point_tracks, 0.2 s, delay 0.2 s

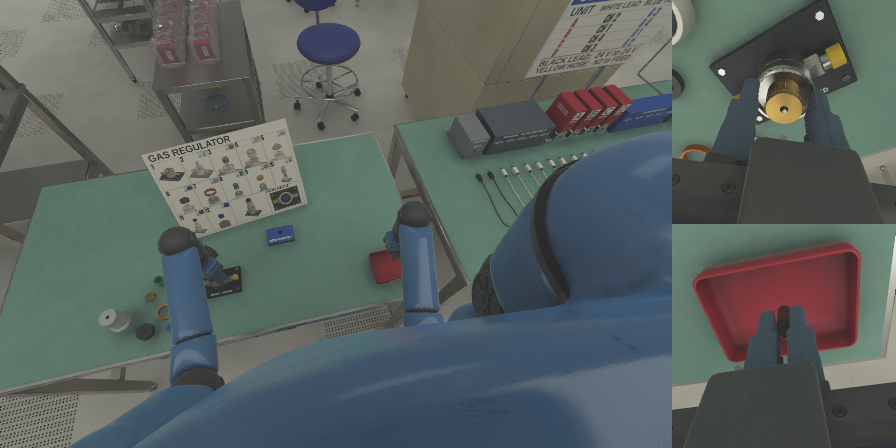R 183 92 878, 0 49 87, 98 -19 11, 11. L -356 152 849, 0 49 87, 89 40 -22, 39. Base. Camera 882, 0 -49 -87
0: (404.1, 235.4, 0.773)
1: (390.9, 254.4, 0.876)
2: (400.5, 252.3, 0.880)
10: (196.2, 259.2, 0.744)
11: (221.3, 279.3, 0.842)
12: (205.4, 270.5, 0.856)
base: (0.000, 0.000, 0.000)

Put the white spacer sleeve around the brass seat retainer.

0: (404.1, 235.4, 0.773)
1: (392.6, 254.0, 0.877)
2: (398.8, 252.7, 0.879)
10: (191.7, 255.0, 0.724)
11: (222.1, 274.8, 0.824)
12: (197.6, 268.2, 0.834)
